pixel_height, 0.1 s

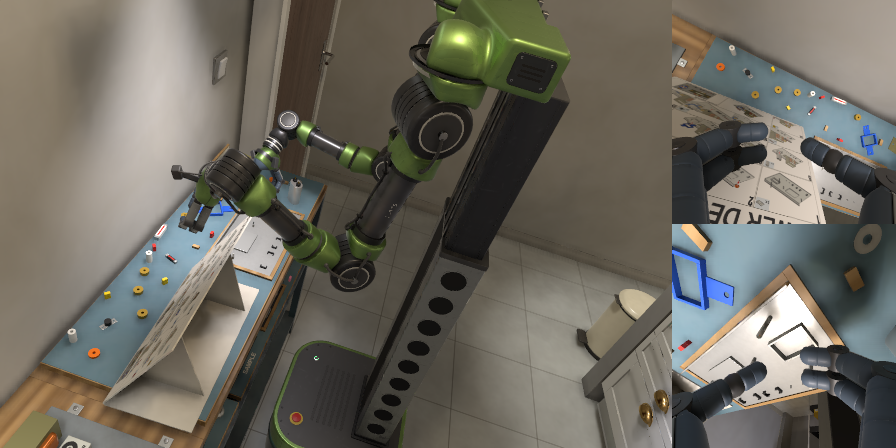R -36 936 1244, 3 94 -34, 73 21 65, 30, tips 0 -24 130, 12 22 130, -12 22 130. L -174 710 826, -41 91 10, -7 -15 99, 29, tips 0 24 129, 12 -22 131, -12 -22 131. Base. Camera 1021, 13 62 77, 98 -21 0

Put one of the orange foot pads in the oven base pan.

R267183074518489503501t500500499i500500499m500500499 L188215311500500500501t500500500i500500499m500500499 B500500500
